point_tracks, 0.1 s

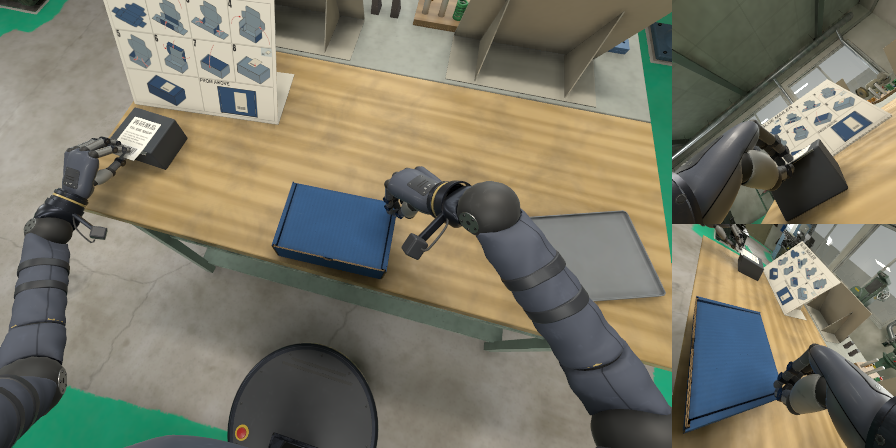R 115 -28 606, -4 32 95, -59 -77 24, 0, tips 15 41 124, 21 51 126, 4 50 125, -12 51 122, -27 53 109. L -497 -166 722, 30 -54 79, -18 78 60, 0, tips 15 -40 124, 21 -54 125, 4 -55 126, -13 -52 122, -27 -51 109. Base. Camera 1527, -1 -39 -92
0: (410.1, 180.9, 0.492)
1: (396.7, 212.5, 0.603)
2: (390.3, 204.8, 0.608)
3: (0.015, 0.041, 0.124)
4: (0.021, 0.051, 0.126)
5: (0.004, 0.050, 0.125)
6: (-0.012, 0.051, 0.122)
7: (-0.027, 0.053, 0.109)
10: (72.7, 173.1, 0.627)
11: (123.4, 156.0, 0.728)
12: (121.5, 148.2, 0.716)
13: (0.015, -0.040, 0.124)
14: (0.021, -0.054, 0.125)
15: (0.004, -0.055, 0.126)
16: (-0.013, -0.052, 0.122)
17: (-0.027, -0.051, 0.109)
base: (0.000, 0.000, 0.000)

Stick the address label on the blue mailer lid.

0: (409.8, 180.6, 0.493)
1: (396.5, 212.3, 0.604)
2: (390.0, 204.5, 0.609)
3: (0.016, 0.044, 0.123)
4: (0.021, 0.048, 0.125)
5: (0.004, 0.049, 0.124)
6: (-0.012, 0.052, 0.122)
10: (73.8, 173.2, 0.630)
11: (124.4, 156.5, 0.731)
12: (122.4, 148.7, 0.719)
13: (0.016, -0.050, 0.121)
14: (0.021, -0.049, 0.123)
15: (0.004, -0.048, 0.123)
16: (-0.012, -0.048, 0.120)
